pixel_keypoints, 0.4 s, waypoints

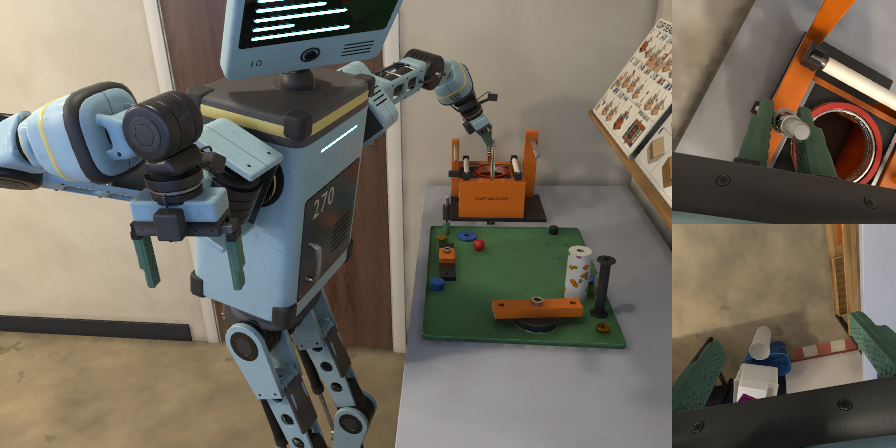R -187 71 801, 7 90 43, 98 1 -19, 110. L 512 -261 1999, 54 73 41, 10 42 -90, 20. Base. Camera 1627, -7 -90 -43

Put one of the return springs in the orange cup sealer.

R342455500314577500406580500 L636348505653394508650389503 B500500500
